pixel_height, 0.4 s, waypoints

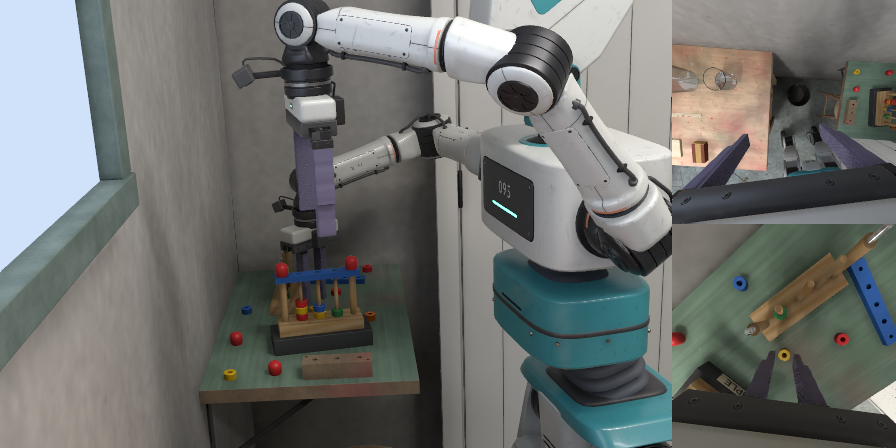R -90 708 1842, 0 100 1, 74 0 67, 32. L -47 335 1186, 0 100 0, -21 0 98, 128. Base. Camera 750, -2 28 96, 100 6 0

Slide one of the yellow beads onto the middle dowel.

R314306016499500500508 L316213415 B500500500
